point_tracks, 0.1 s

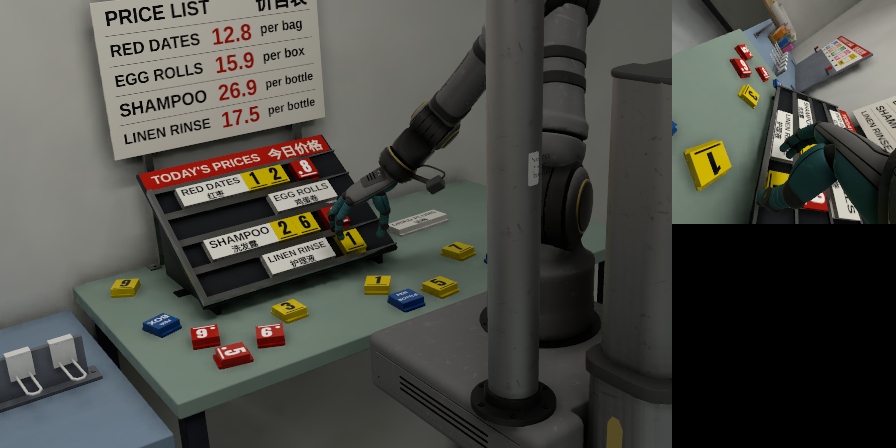R 40 14 1391, -6 84 54, -99 3 -16, 53, tips 13 6 104, 17 72 105, 3 72 105. Base. Camera 574, -7 -94 -34
0: (365.2, 167.3, 1.326)
1: (381.2, 230.5, 1.396)
2: (337.4, 232.0, 1.385)
3: (0.013, 0.006, 0.104)
4: (0.017, 0.072, 0.105)
5: (0.003, 0.072, 0.105)
base: (0.000, 0.000, 0.000)

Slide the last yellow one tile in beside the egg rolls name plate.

0: (370.3, 187.1, 1.321)
1: (395.0, 256.6, 1.365)
2: (349.2, 256.8, 1.371)
3: (0.013, 0.005, 0.104)
5: (0.004, 0.072, 0.105)
